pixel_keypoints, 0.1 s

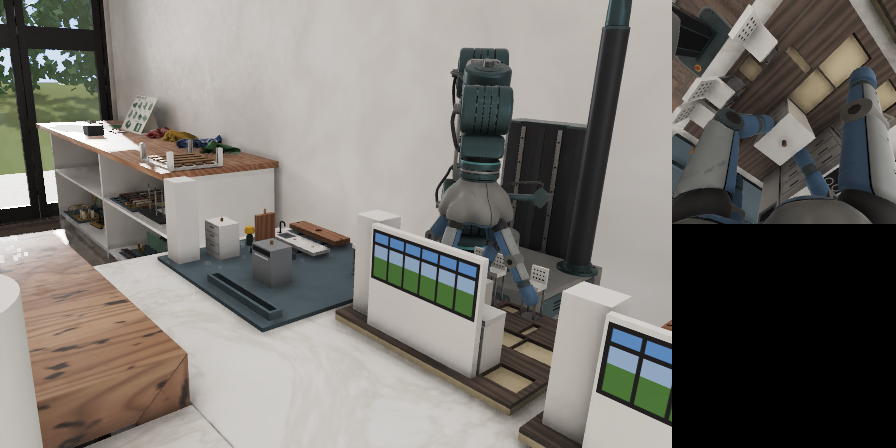R 210 84 859, -3 96 27, -77 15 -62, 43, tips 0 -31 157, 109 0 150, 0 31 157, -101 0 155. Base. Camera 404, 3 -96 -28

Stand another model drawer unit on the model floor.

R638470500639574495621584506t500510496i500500500m500484494r500500500 B500500500
